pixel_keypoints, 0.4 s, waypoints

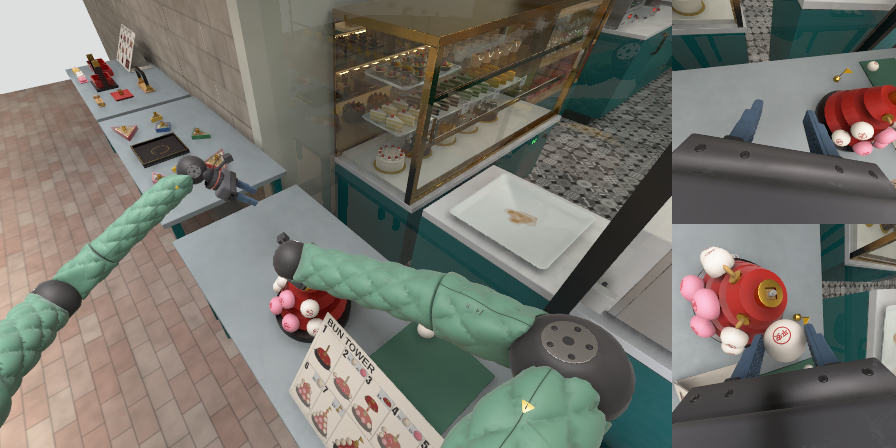R -50 127 921, 21 23 95, 58 -81 7, 54. L -282 -95 1136, 76 34 56, 23 67 -71, 56. Base. Camera 998, -1 -72 -69

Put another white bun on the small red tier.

R425560551444575545454546536 L383436500 B500500500
